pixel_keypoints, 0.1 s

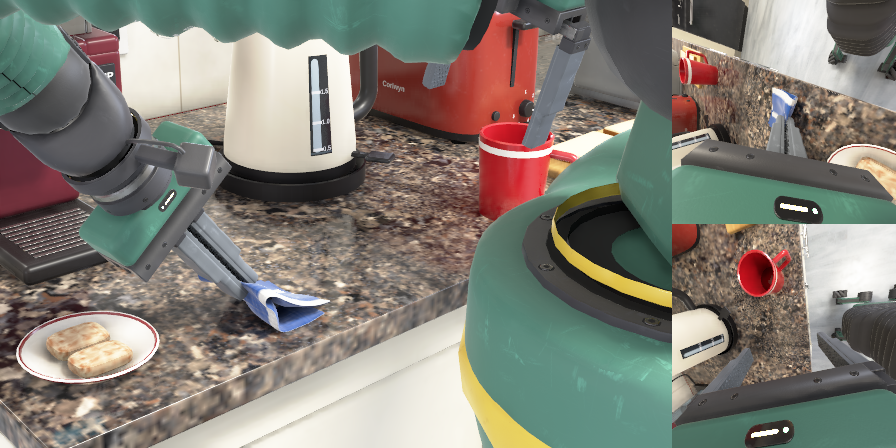R 138 -113 914, -20 81 55, 69 51 -51, 110. L -85 46 832, 43 54 73, -55 79 -26, 3. Camera 1325, 2 -92 -39

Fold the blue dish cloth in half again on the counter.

R687140501595272501702366501 L300499489377625492390598490
